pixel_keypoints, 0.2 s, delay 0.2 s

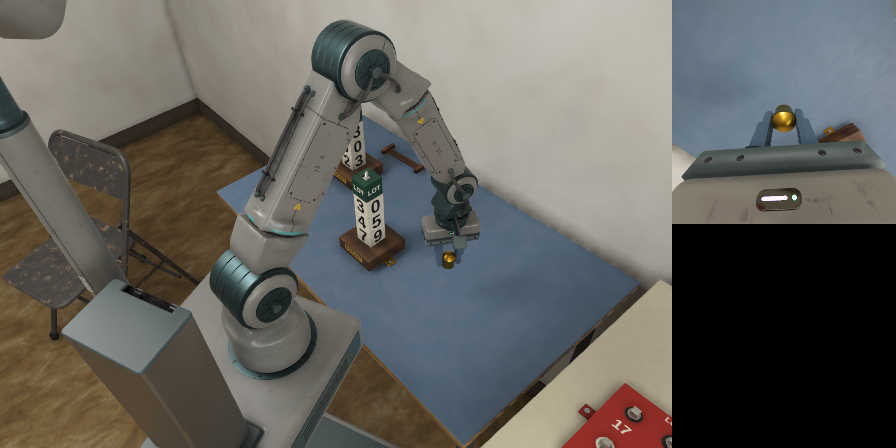R 247 76 1140, 10 70 70, -99 15 0, 31. Base. Camera 985, -10 -71 -69

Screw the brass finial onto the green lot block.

R602433457604495462596499458
